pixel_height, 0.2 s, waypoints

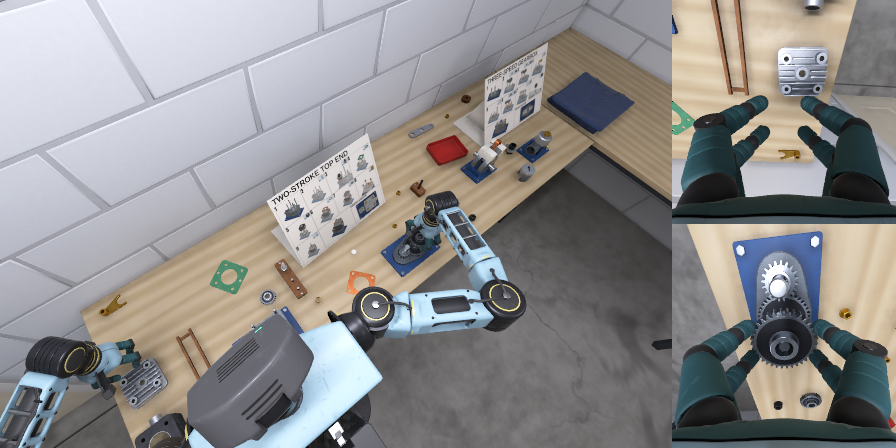R 327 964 460, 1 100 1, -53 0 85, 55, tips 19 -35 130, 19 36 131, -19 36 131, -19 -36 131. L -498 886 55, -1 100 0, -77 0 -64, 31, tips 18 24 131, 19 -23 131, -19 -24 131, -19 24 131. Base. Camera 1068, 4 88 46, 100 -4 0

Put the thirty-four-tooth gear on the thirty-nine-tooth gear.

R417239086500497500485t500522495i500466489m500464488r500535489 L122364182500500500501t500500500i500500500m500500500r500500500 B500500500
